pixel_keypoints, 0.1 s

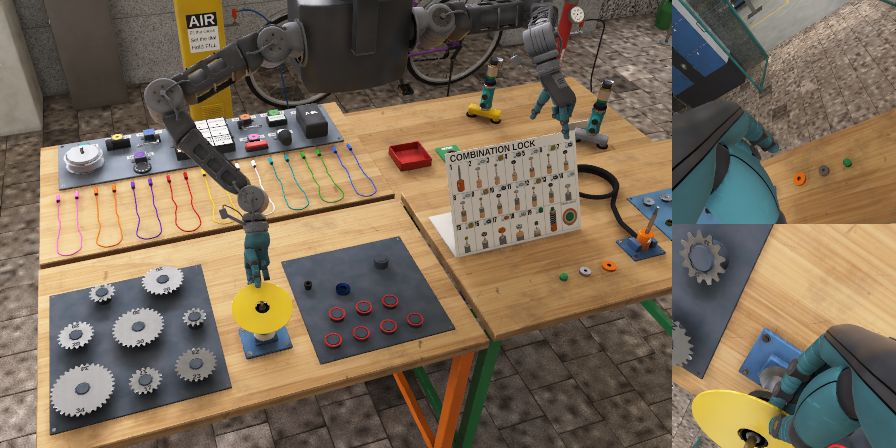R -196 153 1619, 22 74 -63, -12 67 74, 0, tips 15 40 124, 23 54 124, 6 53 125, -10 43 56. L 568 -262 1723, -1 77 64, -55 -54 64, 72, tips 15 12 123, 15 -106 124, 6 -44 74, -10 -40 66. Base. Camera 1303, 2 -76 -65

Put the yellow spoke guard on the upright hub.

R414535501421585500421594503t501511496i499496499m500496498r500500500 L722291500699341499723362502t500500500i500500500m500500500r500500500 B500500500
